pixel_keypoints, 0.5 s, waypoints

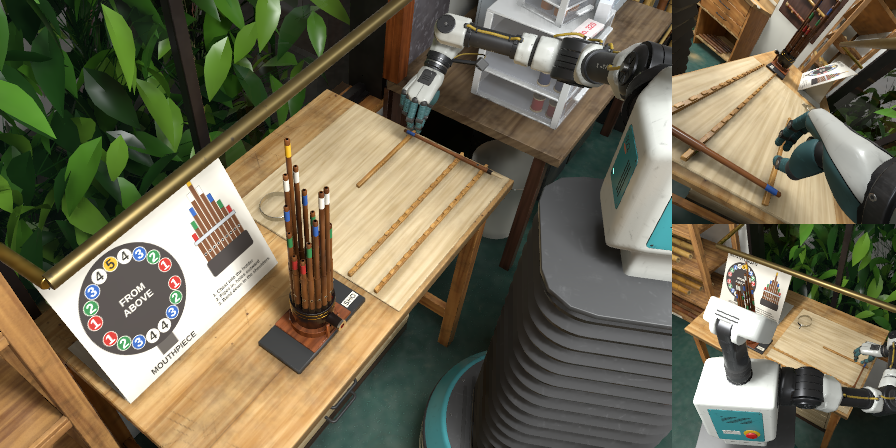R 206 -247 1585, -13 77 62, -55 46 -70, 13, tips 15 33 125, 24 61 126, 6 61 126, -10 40 66, -21 39 59. Base. Camera 1136, 0 -65 -76

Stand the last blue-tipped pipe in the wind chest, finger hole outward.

R593286498586347500579356497t500500500i500500500m500500500r500500500l500500500 B519487467
